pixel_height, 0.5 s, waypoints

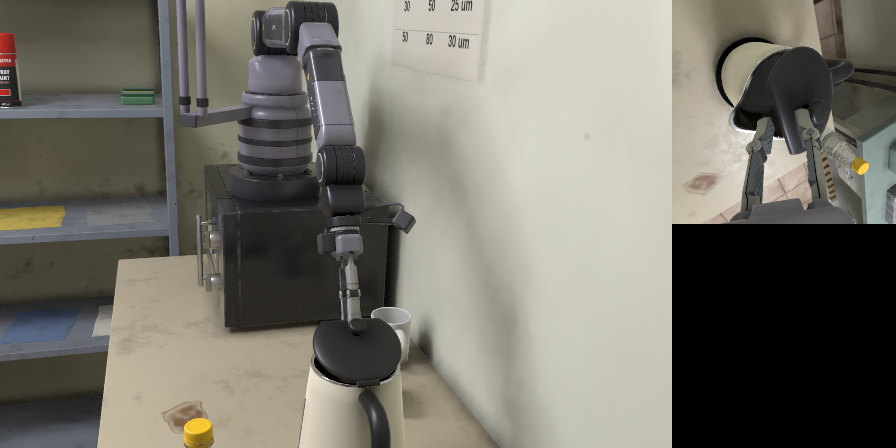R 32 377 820, 10 91 -39, 21 -41 -89, 23. Camera 646, 1 30 96, 100 -3 0

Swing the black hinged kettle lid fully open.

R368294325477500494501
